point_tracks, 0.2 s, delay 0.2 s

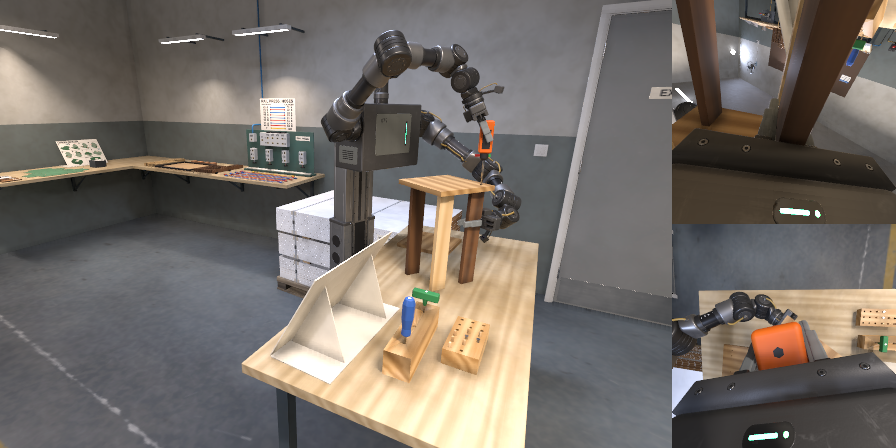R 520 -294 1262, 43 89 15, -27 28 -92, 42. L 460 -2 1329, -91 11 -41, 42 28 -86, 17. Base. Camera 636, 1 -95 -30
0: (474.1, 103.8, 1.244)
1: (486.4, 136.2, 1.290)
2: (488.3, 137.4, 1.233)
10: (487.7, 218.9, 1.378)
11: (466.7, 223.8, 1.313)
12: (459.4, 221.0, 1.345)
base: (0.000, 0.000, 0.000)

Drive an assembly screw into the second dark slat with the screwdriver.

0: (474.4, 108.0, 1.247)
1: (486.4, 140.6, 1.288)
2: (487.4, 141.8, 1.241)
10: (486.7, 218.8, 1.379)
11: (464.6, 223.7, 1.320)
12: (460.5, 222.1, 1.337)
